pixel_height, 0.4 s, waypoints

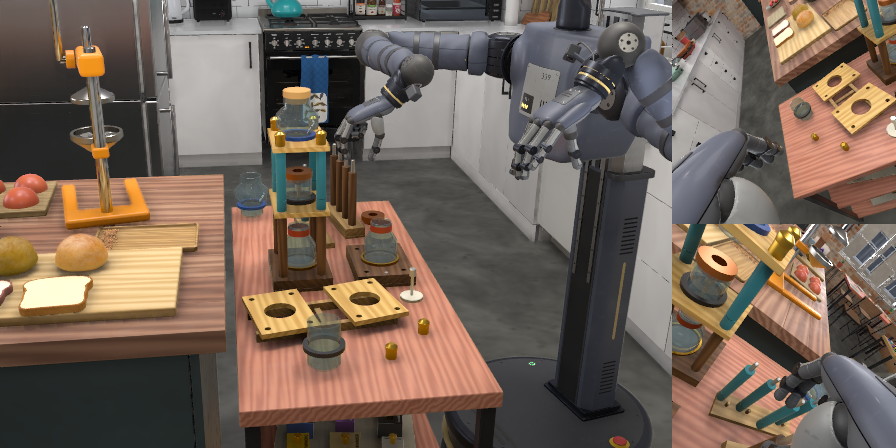R 53 487 1684, -11 99 3, -99 -11 -6, 40, tips 15 19 124, 24 74 125, 6 74 125, -10 41 66, -21 39 60. L 352 379 1241, 0 100 0, 94 0 33, 96, tips 15 12 123, 21 -106 124, 4 -106 125, -13 -107 122, -28 -104 102. Base. Camera 699, 0 36 93, 100 0 0

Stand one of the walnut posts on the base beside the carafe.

R338129226500534513501t500501500m500500500r500500500l500500500 L546165320500500500500 B500500500
